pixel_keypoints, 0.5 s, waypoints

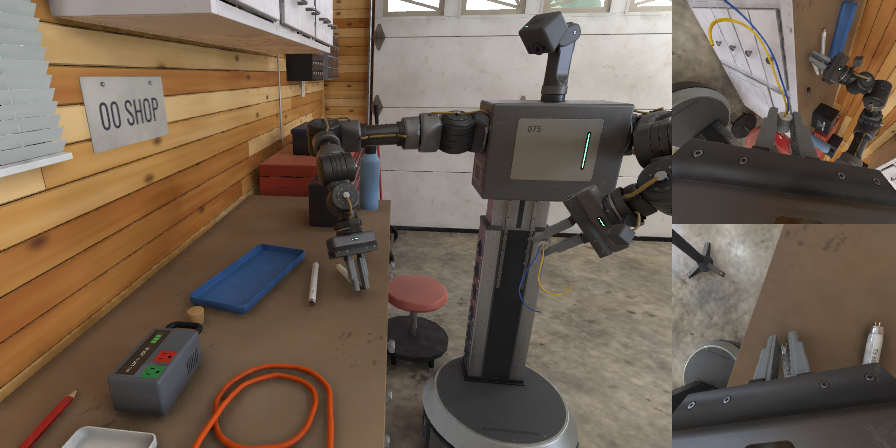R 57 143 964, 20 97 -14, -92 14 -37, 14. L 385 37 762, -60 44 67, -51 -86 11, 18. Camera 492, 0 -94 -34

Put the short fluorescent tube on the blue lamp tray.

R526458466543532463536535466 L773484500703521499708536501
